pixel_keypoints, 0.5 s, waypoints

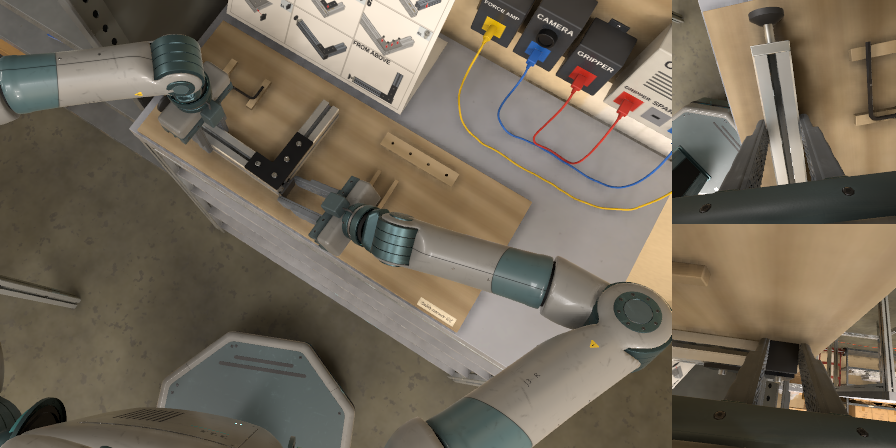R -80 -59 1033, -68 -32 66, -57 79 -20, 37. L -232 -166 1048, -1 24 97, 58 -79 20, 38. Base. Camera 1867, 1 -24 -97

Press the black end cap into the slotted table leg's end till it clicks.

R496476502459433501446461503 L363328504386355503370383504 B500500500
